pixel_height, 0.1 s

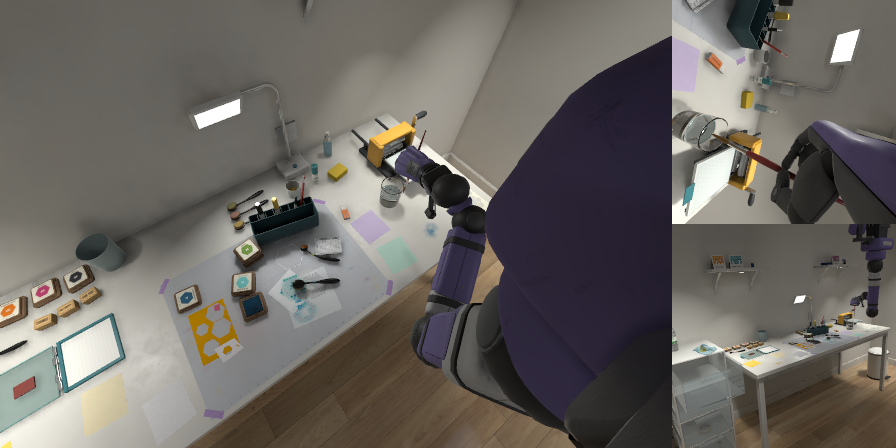R 226 612 592, 40 52 76, -89 1 46, 0, tips 18 38 104, 19 54 103, 7 33 77, -8 30 69, -18 31 62. Base. Head -122 58. Camera 976, 0 85 53, 100 0 0

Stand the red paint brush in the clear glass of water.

R410159355t500503498i500497498m500500499r500500499l501500501 B500500500 E501500
